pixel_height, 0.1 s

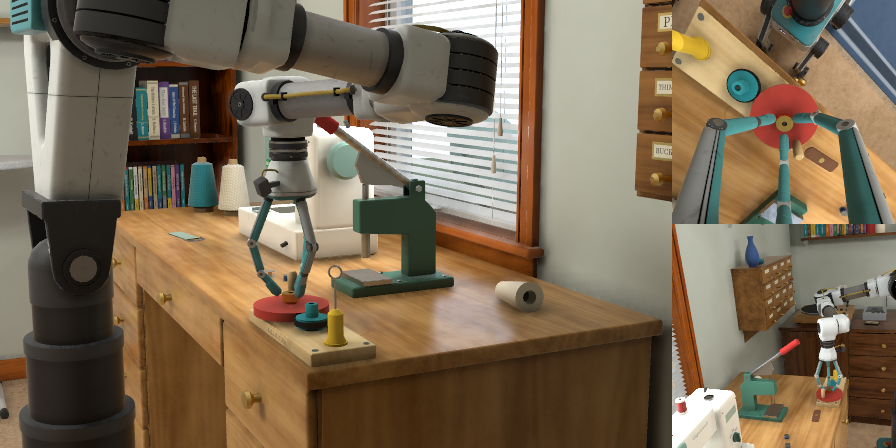R -73 331 1400, 0 100 0, -56 0 83, 30, tips 0 -21 199, 19 11 200, -19 11 199. Base. Camera 395, 0 16 99, 100 1 0

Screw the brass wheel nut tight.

R291291057500496500501t500499500i500500500m500500500 B500500500
